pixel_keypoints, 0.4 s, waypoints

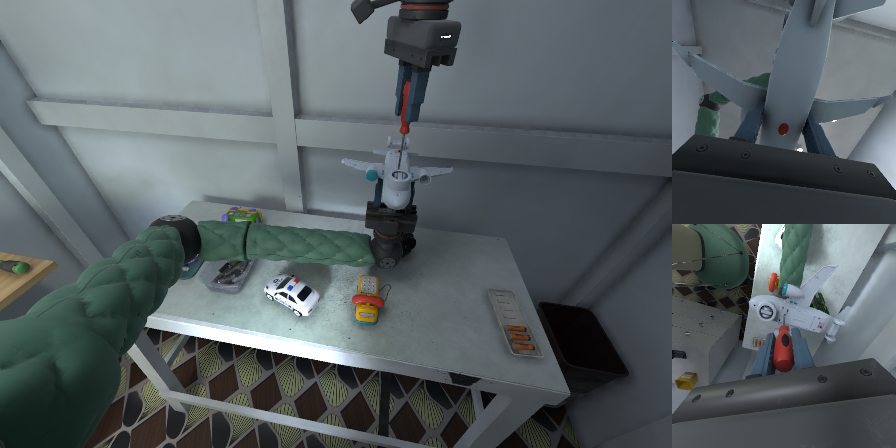R 116 -186 446, 0 75 66, -35 -62 71, 22. L 124 -90 559, -1 -77 -64, -99 -10 13, 51. Base. Head 9 39. Camera 684, 0 -77 -64

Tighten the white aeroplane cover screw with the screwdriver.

R589192498578330522567327474 L553500503545432502575435504 B500500500
